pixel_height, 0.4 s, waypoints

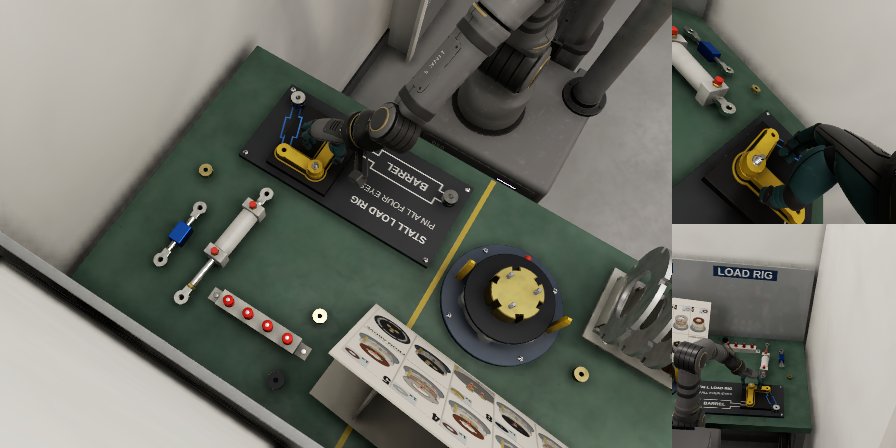R 19 1003 495, -6 100 1, -84 -5 54, 44, tips 13 11 104, 17 68 105, 3 68 105. Base. Camera 1066, 4 94 33, 100 -4 0

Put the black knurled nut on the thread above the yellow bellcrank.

R323141102500500500502t500498500i501501501m500501500 B500500500
